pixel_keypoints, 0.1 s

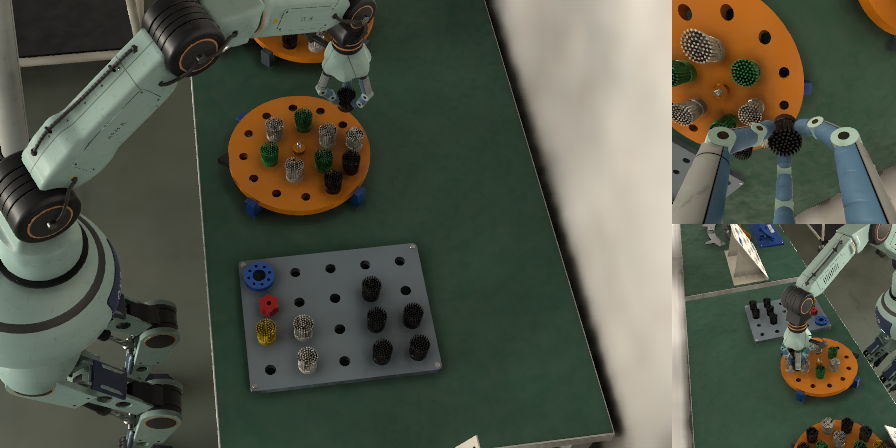R 18 -256 1938, -2 53 85, 92 -32 22, 27, tips 0 -19 146, 19 11 146, -20 12 146. Base. Camera 1649, 3 -53 -85

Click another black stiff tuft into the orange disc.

R509246501500310503515303501t500527484i466479474m535479474
